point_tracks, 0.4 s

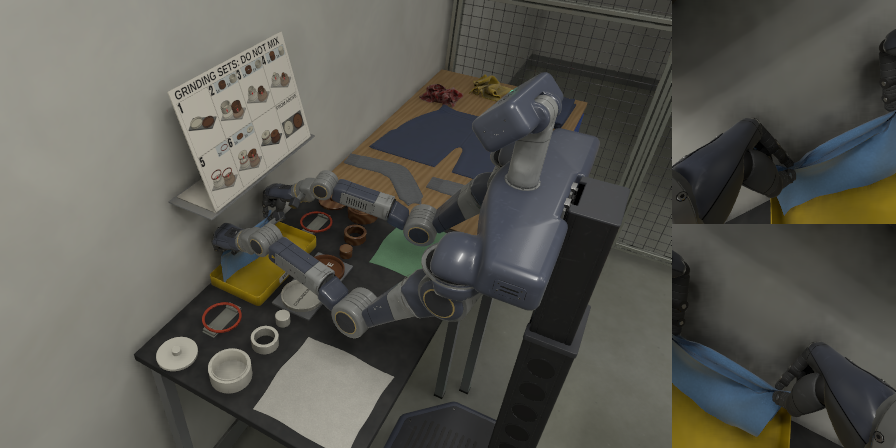R -215 -30 1730, -41 68 60, -80 -59 12, 0, tips 14 32 125, 17 47 124, 7 45 62, -10 43 55, -22 42 51. L -307 67 1608, -23 50 84, 80 59 -13, 0, tips 14 -29 124, 18 -43 123, 7 -45 63, -10 -43 56, -22 -42 51. Base. Camera 1170, 1 -78 -63
0: (279.1, 185.1, 1.657)
1: (268.1, 215.1, 1.729)
2: (263.0, 211.3, 1.731)
3: (0.014, 0.032, 0.125)
4: (0.017, 0.047, 0.124)
5: (0.007, 0.045, 0.062)
6: (-0.010, 0.043, 0.055)
7: (-0.022, 0.042, 0.051)
10: (231.4, 225.7, 1.507)
11: (230.9, 248.4, 1.607)
12: (225.5, 244.2, 1.609)
13: (0.014, -0.029, 0.124)
14: (0.018, -0.043, 0.123)
15: (0.007, -0.045, 0.063)
16: (-0.010, -0.043, 0.056)
17: (-0.022, -0.042, 0.051)
base: (0.000, 0.000, 0.000)

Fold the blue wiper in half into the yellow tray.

0: (282.7, 190.0, 1.661)
1: (271.6, 219.8, 1.732)
2: (266.5, 216.0, 1.735)
3: (0.017, 0.051, 0.119)
4: (0.021, 0.031, 0.117)
5: (0.006, 0.045, 0.062)
6: (-0.010, 0.044, 0.055)
10: (235.5, 230.9, 1.512)
11: (234.8, 253.2, 1.611)
12: (229.4, 249.0, 1.614)
13: (0.019, -0.064, 0.110)
14: (0.024, -0.017, 0.105)
